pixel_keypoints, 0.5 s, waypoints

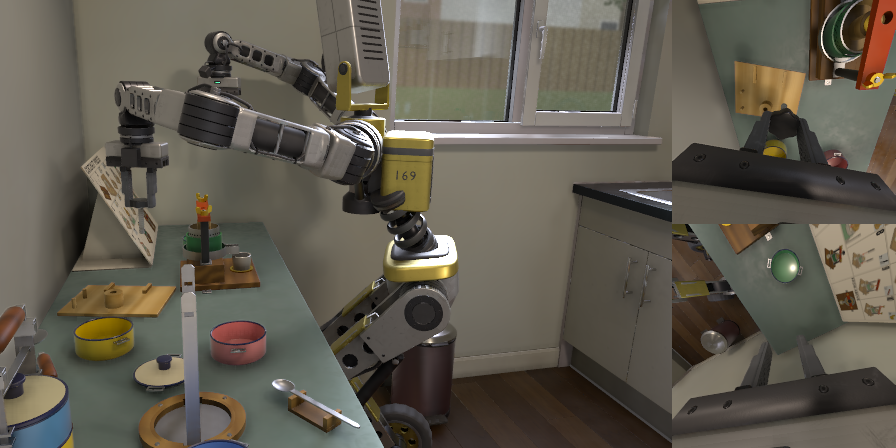R -323 -285 1573, -3 97 25, -100 -3 1, 36. L -402 -47 1157, -3 97 24, 100 4 -3, 36. Base. Camera 465, 3 -97 -25

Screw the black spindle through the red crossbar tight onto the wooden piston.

R383280500 L349321571360403579340405559 B500500500
